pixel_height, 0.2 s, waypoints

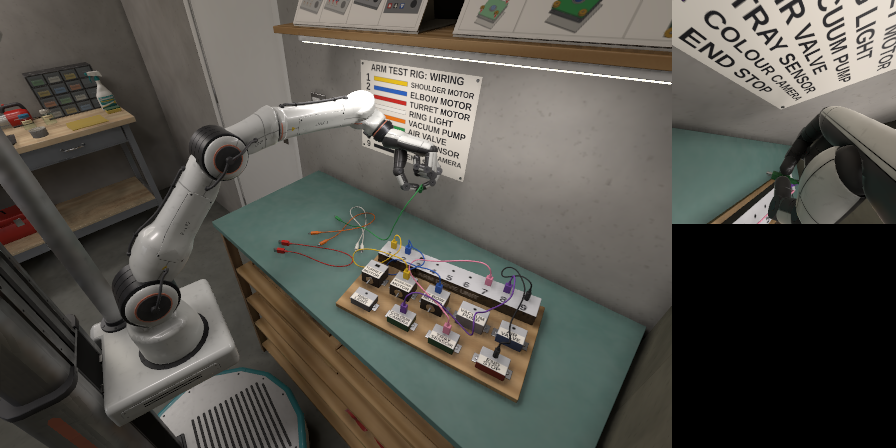R 214 524 828, 14 87 -47, 99 -14 4, 0, tips 25 53 154, 26 78 156, 10 64 89, -15 61 79, -32 60 72. Base. Camera 731, -4 60 80, 100 7 0

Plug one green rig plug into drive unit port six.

R440191227486496499500t503520488i505481488m500500500r500500499l500500500 B500500500
